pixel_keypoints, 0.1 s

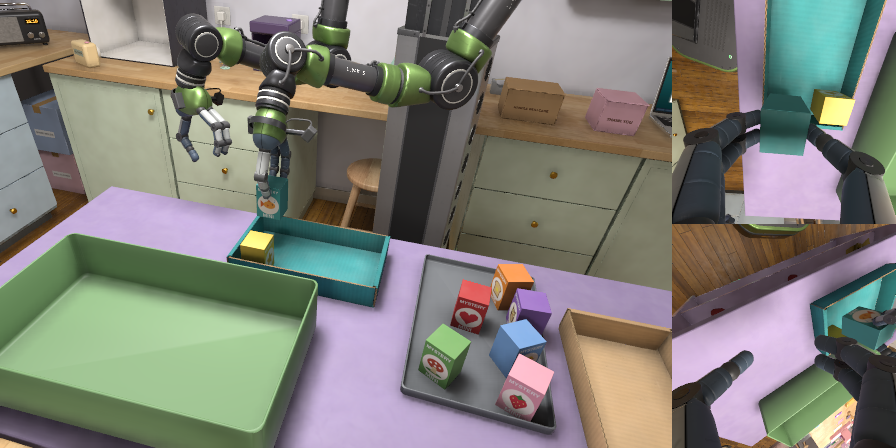R -283 -155 956, 23 95 20, 84 -8 -54, 65, tips 0 -42 141, 12 40 142, -12 40 142. L -127 -80 859, -6 83 56, -23 54 -81, 43, tips 0 30 145, 12 -30 147, -12 -30 146. Base. Camera 577, 6 -82 -57

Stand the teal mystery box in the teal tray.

R355312500360398498384389502t500500501i500500500m500500500 L435378521432468529441450514t500492498i500507499m500507498 B500500500
